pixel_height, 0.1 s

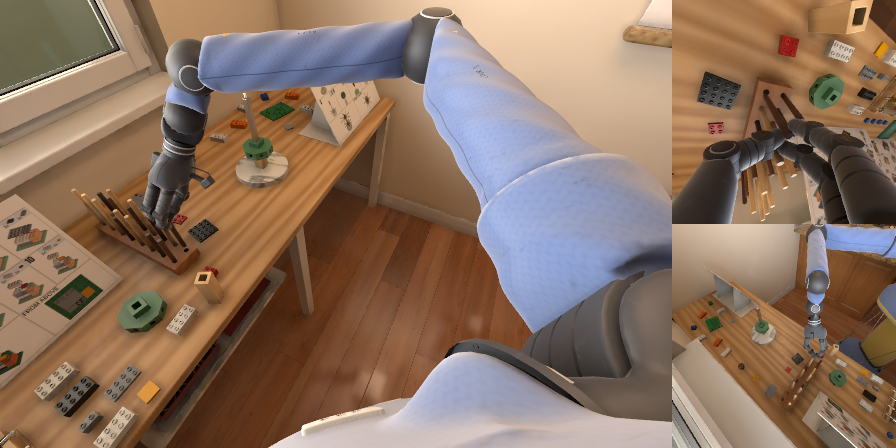R -409 528 468, -43 86 -27, -15 -36 -92, 0, tips 0 -10 176, 15 14 179, -15 3 175. Base. Camera 684, 0 76 65, 100 0 0

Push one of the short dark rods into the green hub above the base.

R163203194510495502500t500512494i500484494m500497499 B500500500
